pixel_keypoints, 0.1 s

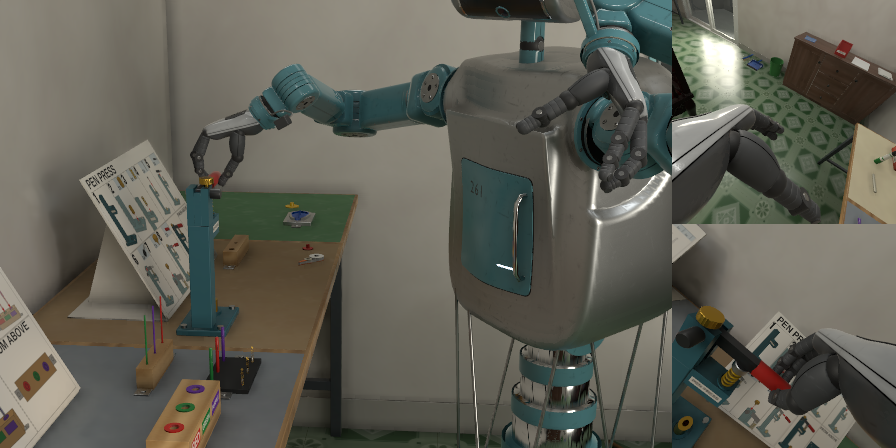R -225 -87 1779, -26 93 25, -96 -27 1, 17, tips 12 31 124, 25 63 126, 6 63 125. L 249 -81 1045, -72 68 -15, -61 -50 61, 96, tips 15 12 123, 21 -106 124, 4 -106 125. Base. Camera 628, 0 -97 -25

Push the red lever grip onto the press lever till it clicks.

R393335501388433501367424501t501499500i500502500m500502500 L802278500 B500500500
